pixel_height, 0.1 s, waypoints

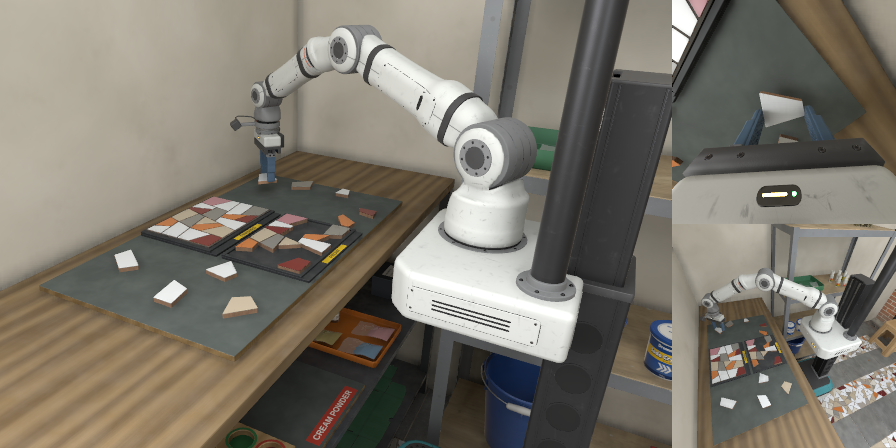R -177 509 1498, -1 100 0, -38 0 93, 59. Base. Camera 573, 1 40 92, 100 -4 0

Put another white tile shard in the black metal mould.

R276179073500532500493 B501500500
